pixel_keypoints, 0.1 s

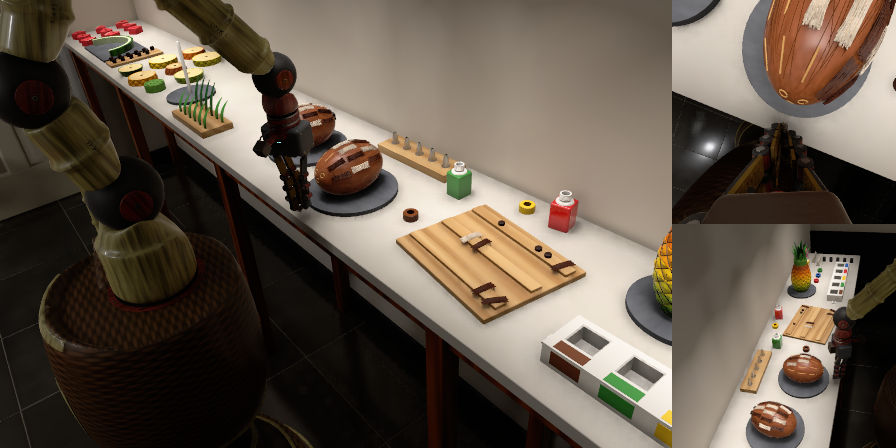R -74 -53 1195, 14 80 58, 87 18 -46, 11. Base. Camera 1510, -11 -83 -55

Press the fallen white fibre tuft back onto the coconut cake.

R452369488463440493472442494 B500500500
